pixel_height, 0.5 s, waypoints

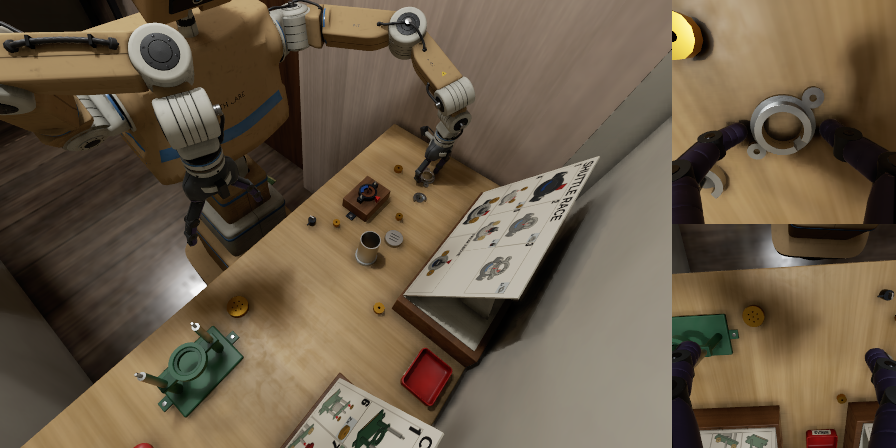R -178 546 352, 0 100 0, 72 0 69, 126, tips 0 -74 146, 0 74 147. L 344 815 710, 0 100 0, 83 0 55, 57, tips 0 36 146, 0 -37 146. Base. Camera 832, 5 85 53, 100 -6 0

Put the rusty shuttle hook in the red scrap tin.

R225216285500500500500 L429169040500500500498t500500500i500501500 B500500500
